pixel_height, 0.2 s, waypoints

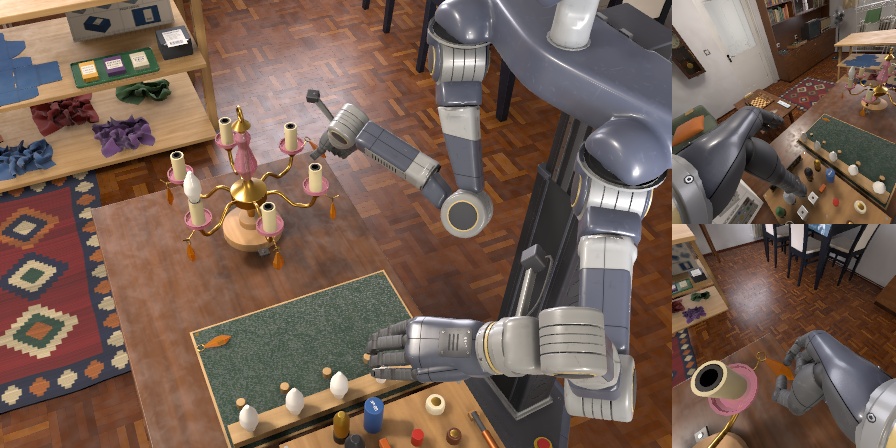R -38 1101 1307, -54 83 12, 49 19 85, 8, tips 18 31 107, 18 62 108, 6 45 63, -10 43 57, -22 42 51. L 112 785 537, -13 91 40, 98 16 -6, 96, tips 15 12 123, 21 -106 124, 4 -106 125, -13 -107 122, -28 -104 102. Base. Camera 1217, 0 72 70, 100 0 0

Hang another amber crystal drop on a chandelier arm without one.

R317154110500500500492t500505497i501493497m500500500r500500500l500500500 L419348432 B500500500
